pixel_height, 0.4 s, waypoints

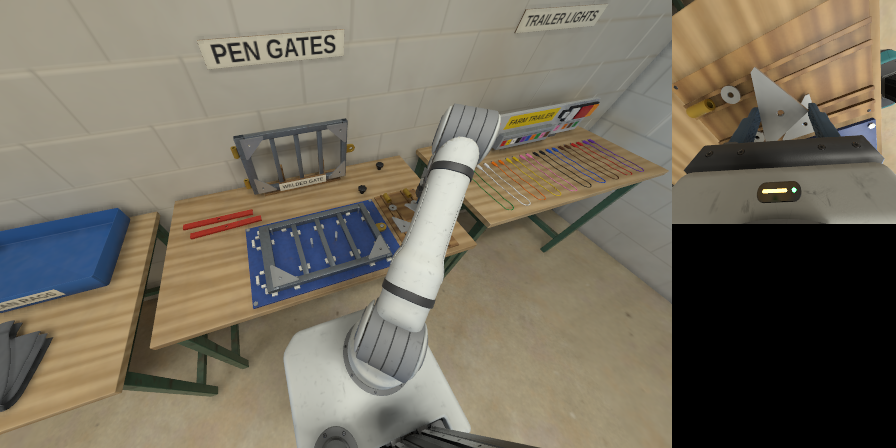R 361 692 648, 0 100 0, 0 0 -100, 69. Base. Camera 776, 0 78 63, 100 0 0

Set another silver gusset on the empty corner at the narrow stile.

R404204089500416501490 B500500500
